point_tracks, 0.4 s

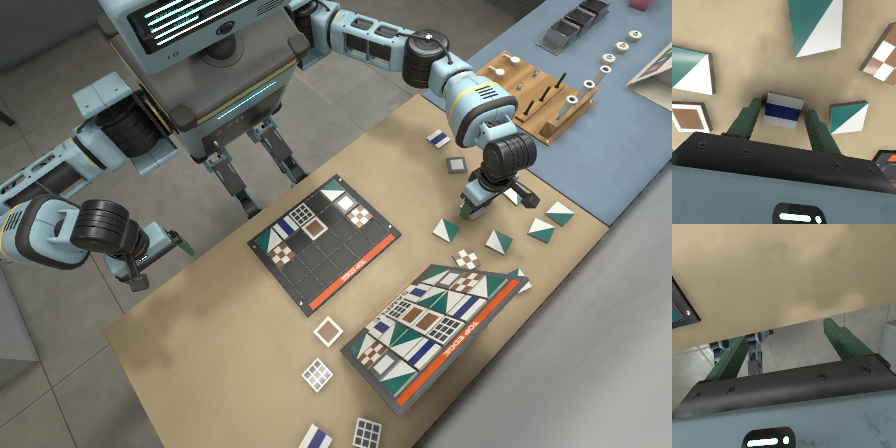R -371 94 743, 7 43 90, -76 61 -23, 105. L 344 -41 831, 7 43 90, -85 50 -17, 62. Base. Camera 774, -7 -43 -90
0: (132.6, 245.5, 0.635)
1: (190.2, 248.1, 0.758)
2: (140.5, 284.1, 0.729)
10: (491.8, 179.6, 0.724)
11: (461.8, 214.7, 0.824)
12: (487.8, 198.3, 0.839)
base: (0.000, 0.000, 0.000)

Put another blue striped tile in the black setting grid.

10: (491.4, 180.3, 0.726)
11: (464.6, 213.3, 0.829)
12: (484.5, 200.8, 0.840)
